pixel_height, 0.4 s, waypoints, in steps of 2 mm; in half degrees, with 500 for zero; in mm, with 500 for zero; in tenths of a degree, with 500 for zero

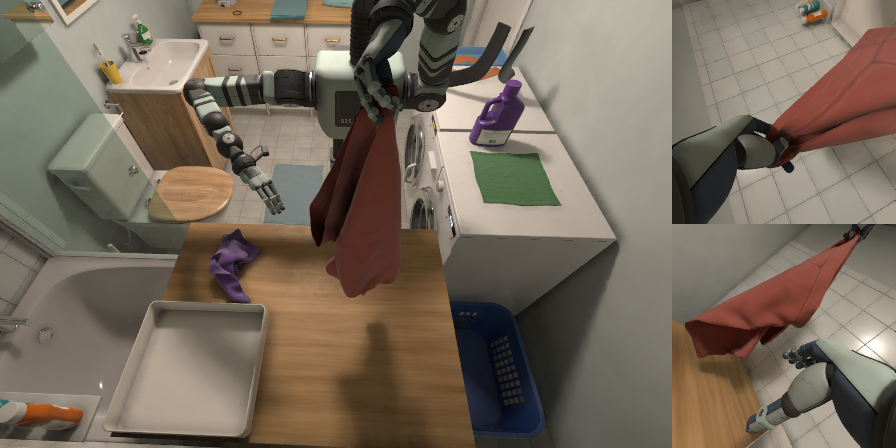R -168 662 540, 34 83 -44, 52 -56 -65, 81, tips 13 -11 103, 17 86 105, 3 89 105, -11 90 102. L 84 276 406, 44 53 -72, 84 4 54, 0, tips 20 -59 94, 16 -69 108, 5 -28 99, -10 -56 103. Base. Camera 1821, 0 81 58, 100 0 0

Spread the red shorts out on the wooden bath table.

R273204579t500500500i500503499m500500500r500499500 L392109772500500495500t498487488i501514499m500502498r500500500 B500500500
